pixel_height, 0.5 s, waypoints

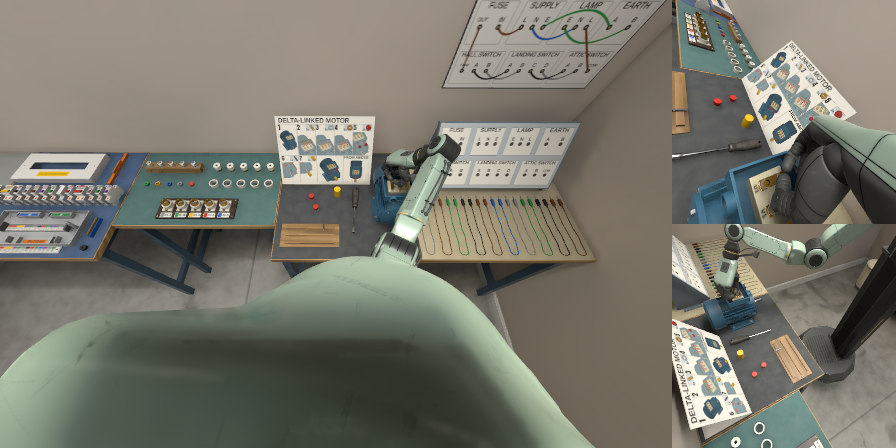R 220 723 588, 2 100 -3, -61 3 79, 0, tips 23 43 129, 25 67 130, 8 53 87, -14 49 78. Base. Camera 914, 0 88 48, 100 0 0

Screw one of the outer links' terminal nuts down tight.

R392180190t488501499i511501500m500500499r500500500 B500500500
